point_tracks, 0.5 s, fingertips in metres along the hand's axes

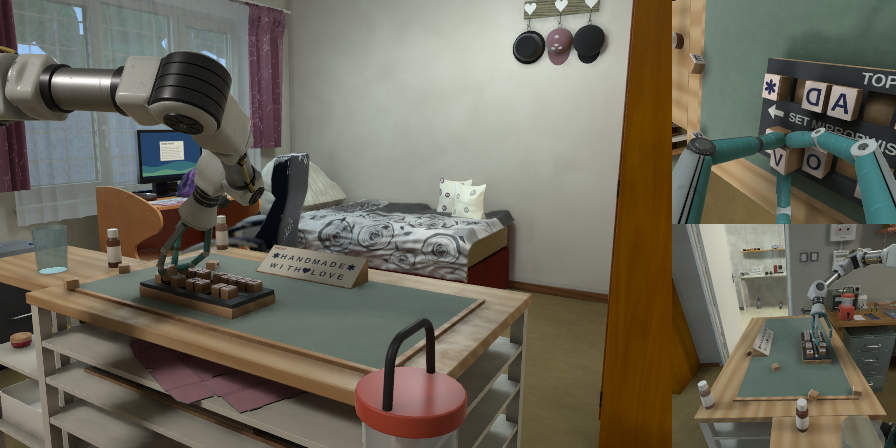R -373 96 1299, -46 73 50, 41 67 -61, 20, tips 0 -5 200, 5 5 199, -32 18 203. Base. Camera 398, 0 -99 -17
0: (191.5, 226.4, 1.239)
1: (172.4, 258.0, 1.312)
2: (176.4, 270.4, 1.287)
3 thumb: (0.000, -0.005, 0.200)
4 index: (0.005, 0.005, 0.199)
5 middle: (-0.032, 0.018, 0.203)
base: (0.000, 0.000, 0.000)

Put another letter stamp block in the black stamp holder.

0: (190.3, 231.4, 1.242)
1: (171.5, 263.1, 1.313)
2: (175.1, 274.4, 1.291)
3 thumb: (0.000, -0.004, 0.198)
4 index: (0.004, 0.005, 0.199)
5 middle: (-0.029, 0.016, 0.203)
